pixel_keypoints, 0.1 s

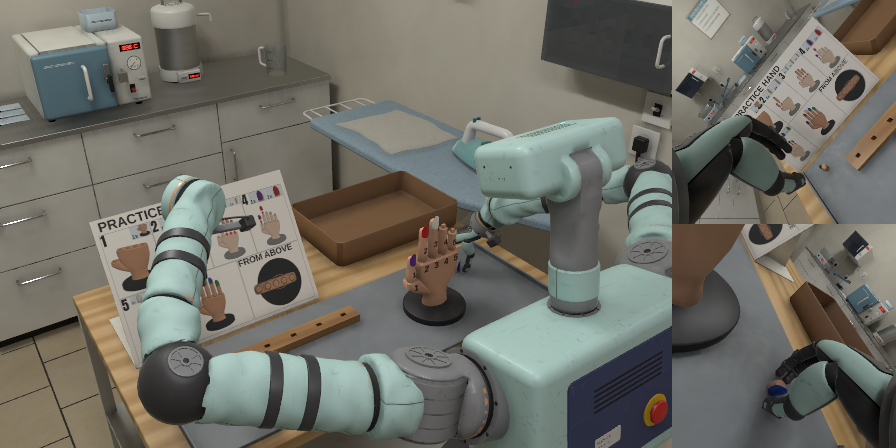R 282 98 1560, 3 87 49, -89 -19 41, 28, tips 13 19 105, 18 60 105, 3 60 105. L -230 82 1115, 3 87 49, 46 42 -78, 28, tips 12 -19 105, 17 -60 105, 4 -60 105. Base. Camera 881, -3 -87 -49

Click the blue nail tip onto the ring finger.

R621493500625563502611558499t500505500i500494500m500490500 L353478500367583498358561502m500500500 B500500500
